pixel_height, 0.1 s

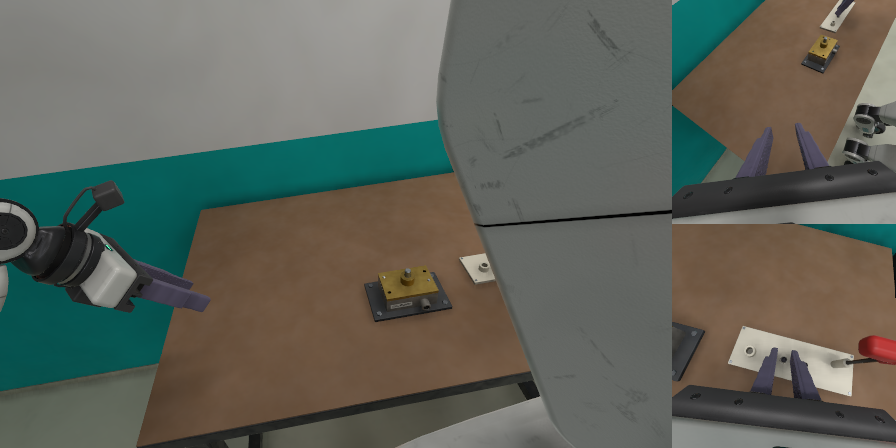R 343 551 564, -13 87 48, 96 0 27, 24. L -260 404 368, 36 84 40, 74 0 -67, 42. Base. Camera 586, -5 61 79, 100 8 0

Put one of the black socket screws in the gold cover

R512254035500500500476 L190293182 B500500500
